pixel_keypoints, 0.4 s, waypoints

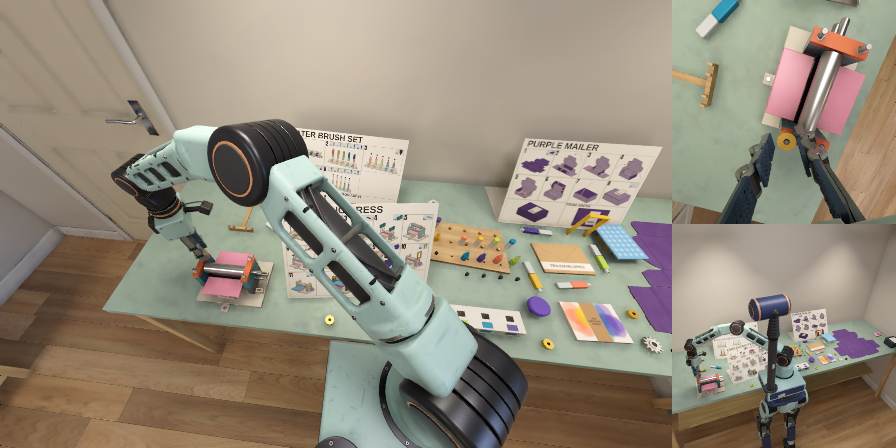R -388 74 720, 0 60 80, 45 71 -54, 32. Base. Head 6 53. Camera 755, 0 -60 -80

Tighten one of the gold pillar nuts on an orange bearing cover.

R345500498358536482372539515 B500501500
